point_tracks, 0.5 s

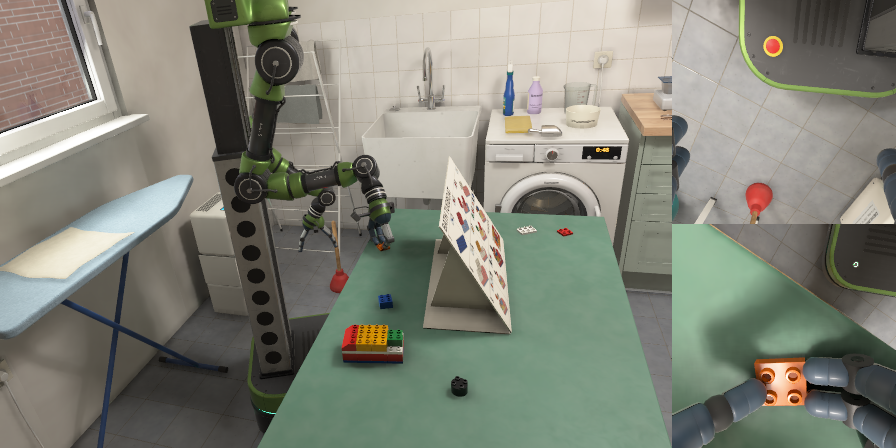R 141 68 1504, 13 92 38, -32 -32 89, 22, tips 0 -19 129, 12 20 130, -12 20 130. L -76 93 2115, 15 89 44, -99 17 -1, 126, tips 0 75 145, 12 -74 147, -12 -74 147. Base. Camera 1627, -11 -89 -44
0: (378.2, 208.6, 1.458)
1: (384.8, 248.4, 1.485)
2: (379.2, 243.3, 1.522)
3: (0.000, -0.019, 0.129)
4: (0.012, 0.020, 0.130)
5: (-0.012, 0.020, 0.130)
10: (312.2, 219.7, 2.063)
11: (299.8, 247.9, 2.115)
12: (334.0, 242.1, 2.116)
13: (0.000, 0.075, 0.145)
14: (0.012, -0.074, 0.147)
15: (-0.012, -0.074, 0.147)
base: (0.000, 0.000, 0.000)

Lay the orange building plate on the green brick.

0: (385.6, 205.0, 1.422)
1: (388.7, 245.1, 1.457)
2: (385.8, 241.5, 1.481)
3: (0.000, -0.015, 0.127)
4: (0.012, 0.016, 0.129)
5: (-0.012, 0.016, 0.129)
